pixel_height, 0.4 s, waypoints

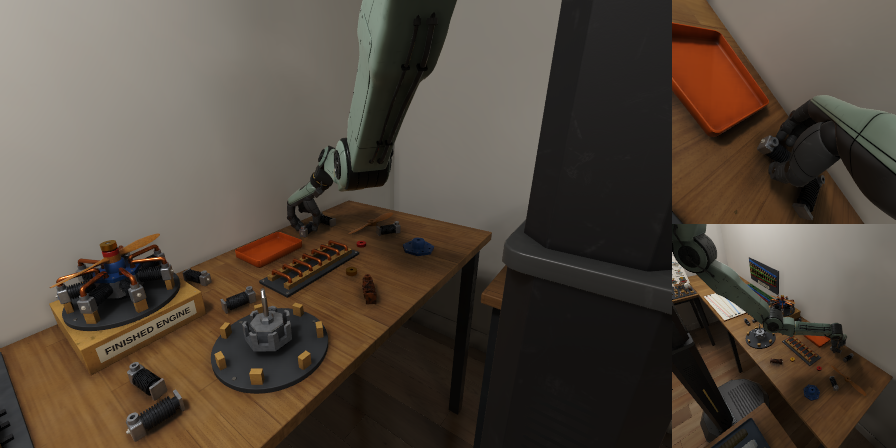R -123 446 1091, 7 99 16, -91 0 42, 40, tips 20 25 149, 31 84 150, 8 85 150, -13 48 80. Base. Camera 475, -2 38 93, 100 5 0

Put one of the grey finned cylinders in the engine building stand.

R305226025500500500486t499506500i500490500m500492500r500500500 B500500500
